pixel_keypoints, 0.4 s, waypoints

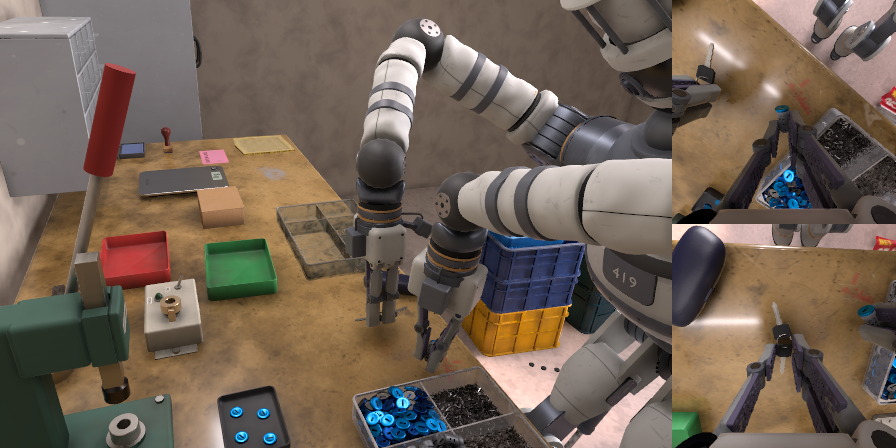R 63 131 772, 0 93 37, 32 35 -88, 21. L 129 174 685, -8 86 50, 83 34 -45, 11. Camera 501, 3 -90 -44

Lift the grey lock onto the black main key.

R530480505534595464543602464 L618572429588664471575650461
